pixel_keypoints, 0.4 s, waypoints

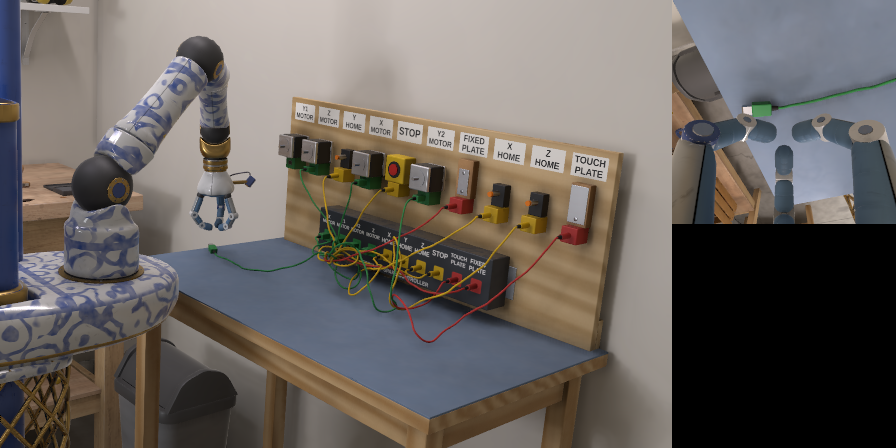R -296 13 2121, -2 97 25, -9 24 -97, 18, tips 0 -17 133, 15 9 133, -15 9 133. Base. Camera 582, 7 -97 -23

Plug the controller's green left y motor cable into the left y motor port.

R384473508384542504378545509i500500500m500500500 B500500500
